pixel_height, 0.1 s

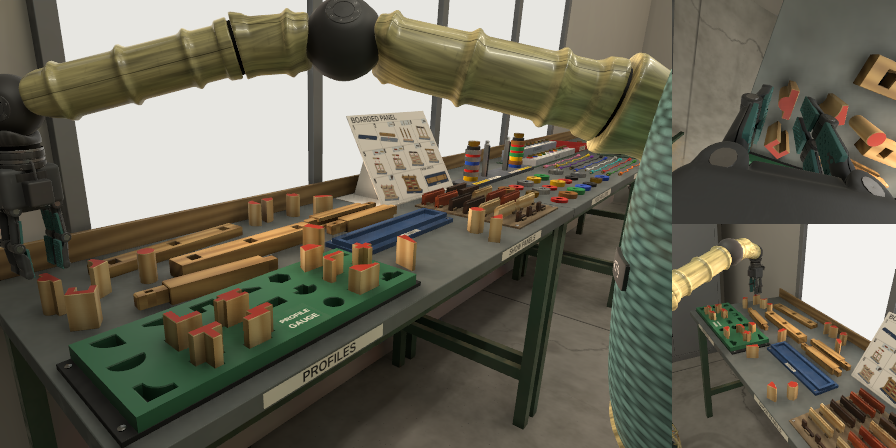R -457 266 666, 0 100 1, 56 0 83, 39. Base. Camera 354, 0 29 96, 100 -1 0

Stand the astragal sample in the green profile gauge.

R042270068500499500500 B500500500
